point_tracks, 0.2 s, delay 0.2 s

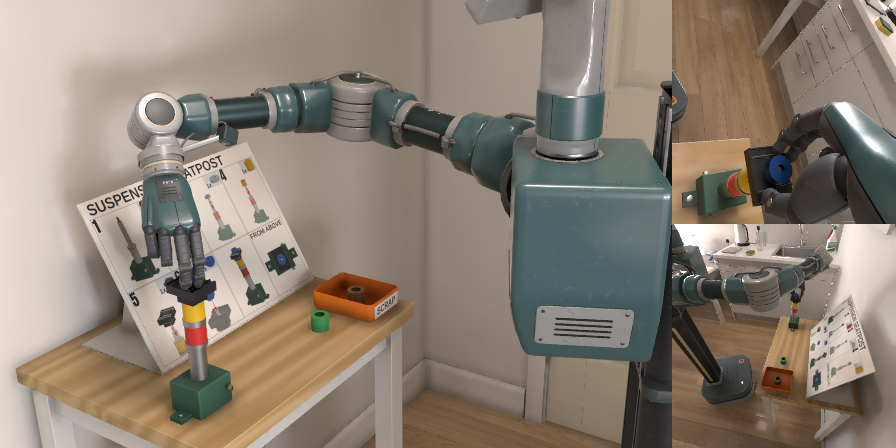R -210 68 1210, 3 93 37, 30 34 -89, 34, tips 15 22 124, 24 71 125, 6 72 126, -10 40 66, -21 39 59. Base. Camera 1469, -3 -93 -36
0: (179.2, 191.3, 1.166)
1: (184.3, 263.8, 1.234)
2: (190.0, 278.9, 1.186)
3: (0.015, 0.022, 0.124)
4: (0.024, 0.071, 0.125)
5: (0.006, 0.072, 0.126)
6: (-0.010, 0.040, 0.066)
7: (-0.021, 0.039, 0.059)
base: (0.000, 0.000, 0.000)

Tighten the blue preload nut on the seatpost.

0: (179.9, 190.8, 1.165)
1: (171.6, 268.1, 1.219)
2: (203.2, 274.0, 1.198)
3: (0.015, 0.023, 0.124)
5: (0.006, 0.071, 0.126)
6: (-0.010, 0.041, 0.067)
